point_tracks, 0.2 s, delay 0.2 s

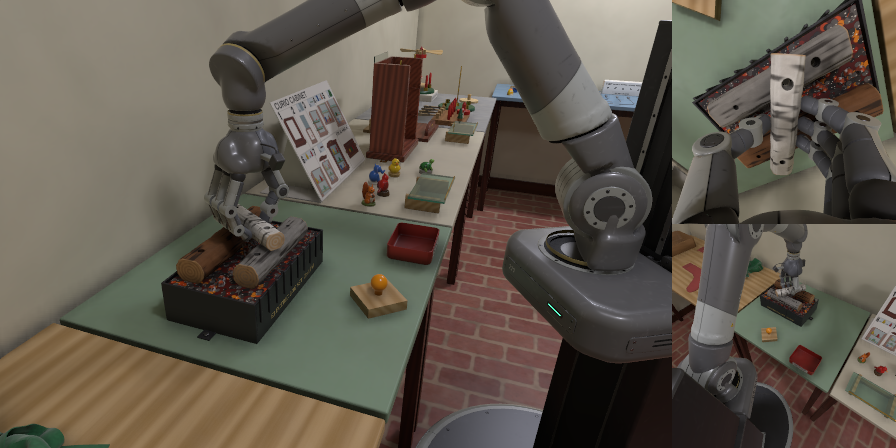R -158 -7 910, -2 90 43, -79 25 -57, 33, tips 0 -28 175, 30 28 178, 0 28 178, -30 28 177. Base. Camera 528, 2 -90 -43
0: (246.9, 157.4, 0.859)
1: (262.9, 215.8, 0.925)
2: (237.8, 222.7, 0.895)
3: (0.000, -0.028, 0.175)
4: (0.030, 0.028, 0.178)
5: (0.000, 0.028, 0.178)
6: (-0.030, 0.028, 0.177)
base: (0.000, 0.000, 0.000)

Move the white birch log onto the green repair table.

0: (246.2, 146.9, 0.851)
1: (258.9, 207.5, 0.913)
2: (240.7, 212.3, 0.891)
3: (0.000, -0.014, 0.171)
4: (0.030, 0.021, 0.176)
5: (0.000, 0.021, 0.176)
6: (-0.030, 0.021, 0.176)
